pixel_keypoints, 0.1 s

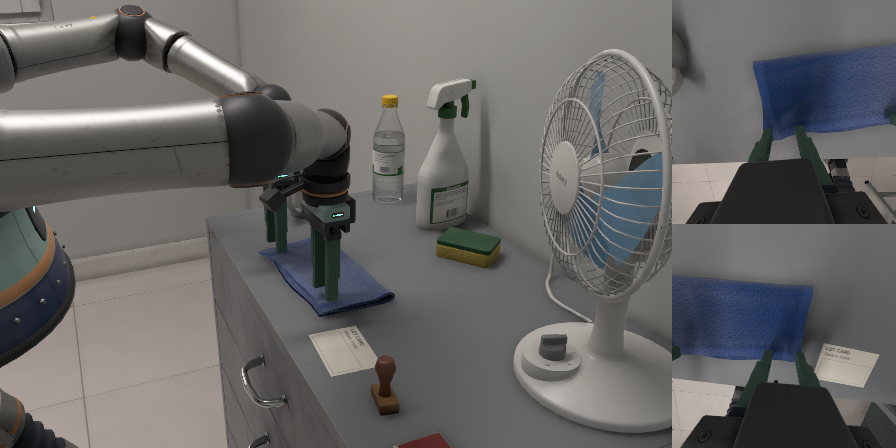R -16 90 973, 0 92 40, 43 36 -83, 33. L -100 26 1118, 0 91 41, 43 37 -82, 33. Camera 513, -1 -91 -40

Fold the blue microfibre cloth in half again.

R488474499 L437420499446529499435511499
